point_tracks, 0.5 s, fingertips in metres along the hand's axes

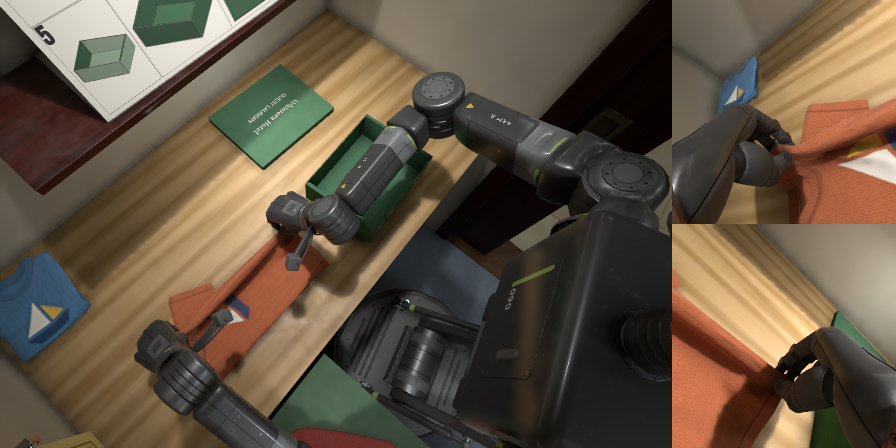R -117 11 846, -10 33 94, -83 -55 11, 0, tips 17 44 122, 21 59 126, 4 56 125, -13 52 122, -28 54 109. L -319 235 748, -8 34 94, 85 52 -11, 0, tips 14 -48 120, 23 -58 126, 2 -57 125, -13 -52 122, -27 -54 109. Base. Camera 857, 6 -35 -93
0: (282.2, 208.5, 0.733)
1: (287.7, 230.0, 0.845)
2: (280.6, 225.2, 0.847)
3 thumb: (0.017, 0.044, 0.122)
4 index: (0.021, 0.059, 0.126)
5 middle: (0.004, 0.056, 0.125)
6 ring: (-0.013, 0.052, 0.122)
7 little: (-0.028, 0.054, 0.109)
10: (156.1, 335.5, 0.635)
11: (181.9, 341.4, 0.747)
12: (174.0, 335.9, 0.749)
13 thumb: (0.014, -0.048, 0.120)
14 index: (0.023, -0.058, 0.126)
15 middle: (0.002, -0.057, 0.125)
16 ring: (-0.013, -0.052, 0.122)
17 little: (-0.027, -0.054, 0.109)
base: (0.000, 0.000, 0.000)

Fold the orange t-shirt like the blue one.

0: (298.5, 214.3, 0.690)
1: (300.5, 235.3, 0.802)
2: (292.6, 230.7, 0.803)
3 thumb: (0.021, 0.081, 0.098)
4 index: (0.020, 0.034, 0.114)
5 middle: (0.005, 0.044, 0.119)
10: (166.3, 350.6, 0.592)
11: (190.6, 353.6, 0.704)
12: (181.1, 349.4, 0.705)
13 thumb: (0.021, -0.081, 0.099)
14 index: (0.019, -0.033, 0.114)
15 middle: (0.004, -0.045, 0.119)
16 ring: (-0.013, -0.051, 0.122)
17 little: (-0.027, -0.053, 0.109)
